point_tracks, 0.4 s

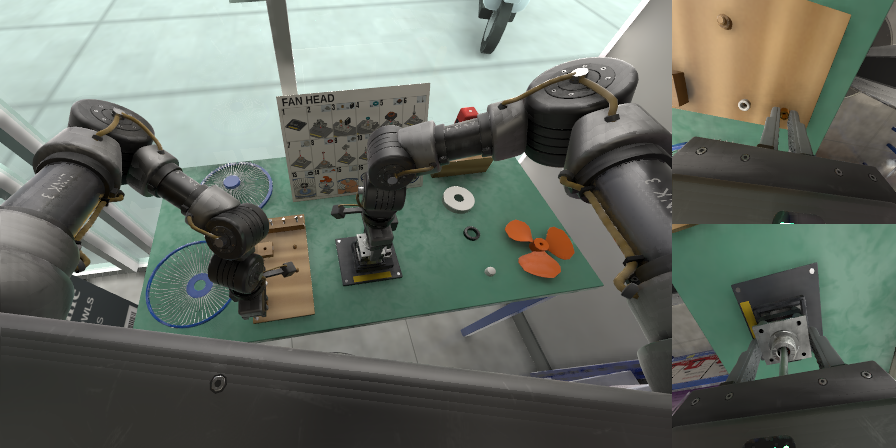R 88 50 689, 0 53 85, -15 -84 53, 64. L -177 191 668, 0 53 85, 15 84 -53, 13. Camera 696, 0 -53 -85
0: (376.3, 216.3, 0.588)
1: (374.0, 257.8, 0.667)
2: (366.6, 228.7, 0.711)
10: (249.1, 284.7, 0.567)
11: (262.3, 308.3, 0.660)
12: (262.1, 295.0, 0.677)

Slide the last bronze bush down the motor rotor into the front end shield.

0: (376.2, 216.5, 0.589)
1: (374.5, 260.2, 0.665)
2: (366.0, 226.9, 0.716)
10: (249.0, 284.7, 0.567)
11: (262.2, 305.6, 0.663)
12: (262.1, 297.5, 0.674)
